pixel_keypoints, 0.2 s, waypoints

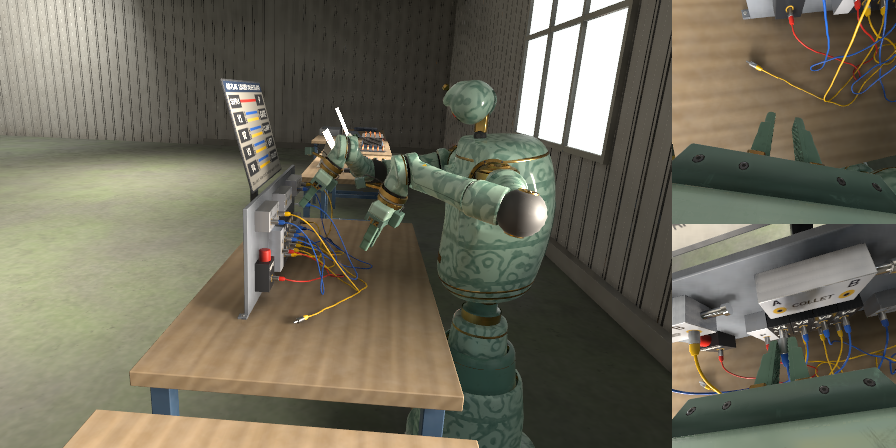R -99 -67 1472, -62 75 24, 8 -25 97, 13. L 79 48 1195, -40 82 41, 44 -22 87, 25. Base. Camera 1429, 4 -96 -27

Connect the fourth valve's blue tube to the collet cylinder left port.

R489421500465467505466464497 L552467500534524500527530500 B500500500
